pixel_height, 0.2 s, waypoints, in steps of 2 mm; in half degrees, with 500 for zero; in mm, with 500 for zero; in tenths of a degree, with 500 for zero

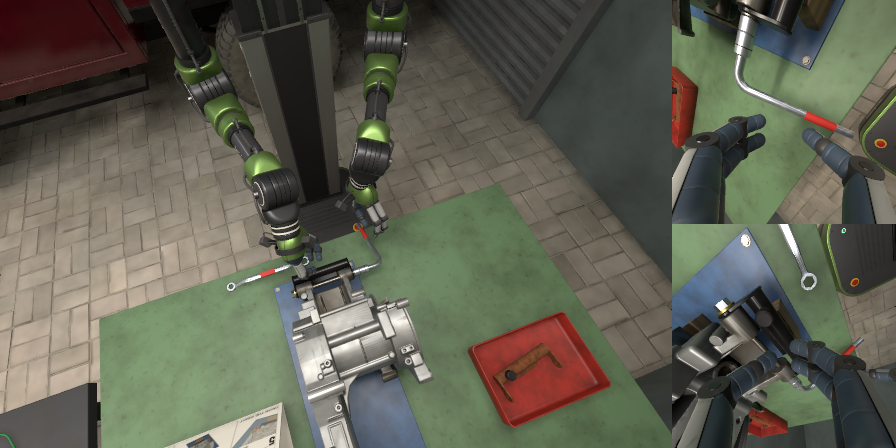R -95 763 268, 27 96 -6, 11 3 99, 14, tips 0 -16 145, 12 15 147, -12 15 147. L 57 807 386, 23 85 -47, -57 51 65, 39, tips 0 29 145, 12 -28 147, -12 -28 147. Base. Camera 1682, -4 90 44, 100 5 0

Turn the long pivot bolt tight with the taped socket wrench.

R312262459500499499501t500500500i500500500m500500499 L369227433504435532499t500500500i500500500m500500500 B500499500
